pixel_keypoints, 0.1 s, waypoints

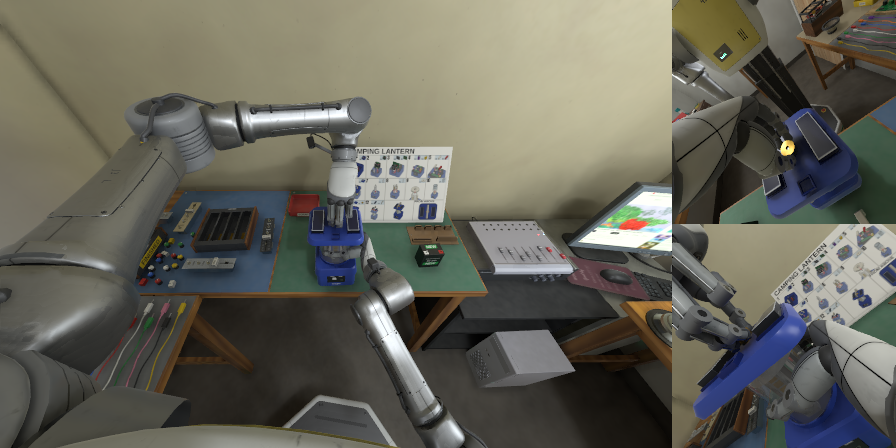R -5 46 671, -89 -16 43, 42 -65 63, 88, tips 10 0 134, 25 104 136, 7 104 136, -11 104 132. L 1 -18 605, 0 69 72, 4 -72 69, 18, tips 16 -33 134, 26 -69 135, 7 -66 135, -11 -44 69. Base. Head 8 46. Camera 681, 0 -69 -72

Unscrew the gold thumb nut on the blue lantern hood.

R536534498490538507504506493t495525500i500493501m500491501r500496500 L498434500496485489501492512t500488496i499506498m500504498r500500496 B500501500 E499501
